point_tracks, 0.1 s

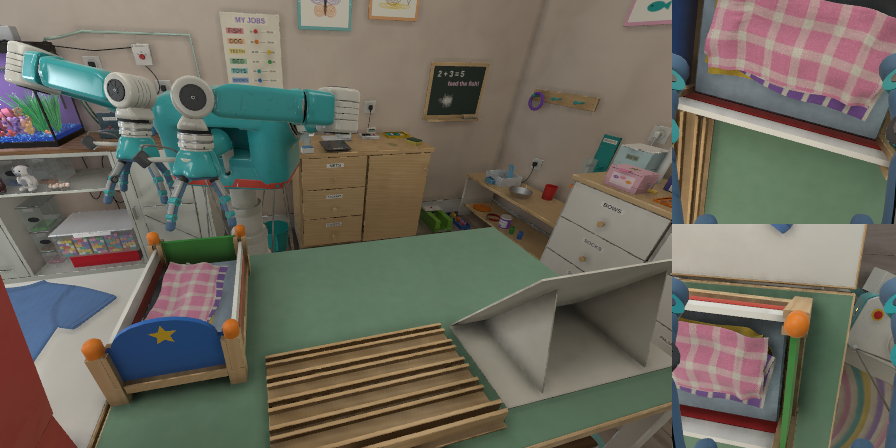R -441 -71 698, -9 94 33, 45 -25 85, 126, tips 0 -73 123, 73 0 123, 0 73 123, -73 0 123. L -267 -19 602, -8 94 33, -94 -18 28, 126, tips 0 73 123, 73 0 123, 0 -73 123, -72 0 123. Base. Camera 546, 3 -87 -50
0: (135.8, 137.9, 0.659)
1: (107.4, 197.9, 0.636)
2: (171.3, 187.1, 0.761)
3: (0.000, -0.073, 0.123)
4: (0.073, 0.000, 0.123)
5: (0.000, 0.073, 0.123)
6: (-0.073, 0.000, 0.123)
10: (195.8, 151.6, 0.563)
11: (170.6, 207.4, 0.623)
12: (231.1, 220.2, 0.581)
13: (0.000, 0.073, 0.123)
14: (0.073, 0.000, 0.123)
15: (0.000, -0.073, 0.123)
16: (-0.072, 0.000, 0.123)
base: (0.000, 0.000, 0.000)

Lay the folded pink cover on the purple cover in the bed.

0: (132.5, 134.9, 0.667)
1: (106.2, 194.6, 0.646)
2: (168.7, 183.2, 0.771)
10: (206.4, 147.2, 0.579)
11: (180.7, 202.4, 0.638)
12: (242.5, 213.0, 0.603)
13: (0.000, 0.072, 0.123)
15: (0.000, -0.072, 0.123)
